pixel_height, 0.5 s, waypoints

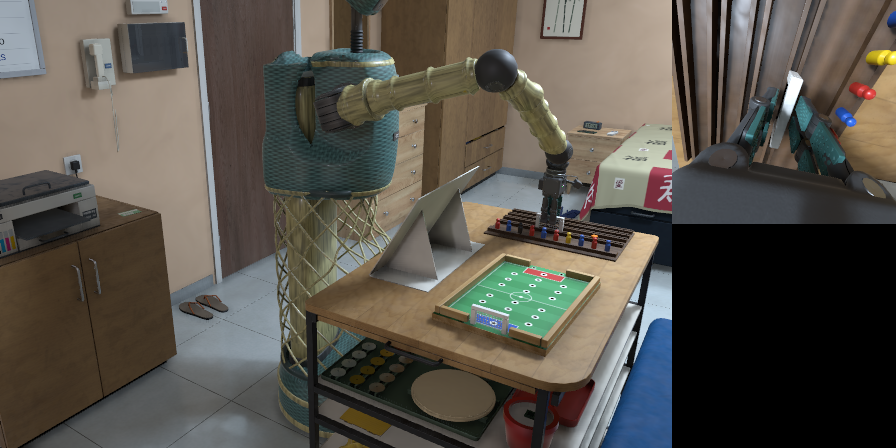R 730 686 1934, -1 100 0, -59 0 -81, 27. Base. Camera 749, 0 34 94, 100 1 0

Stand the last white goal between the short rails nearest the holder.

R549216063500500499473 B500500500
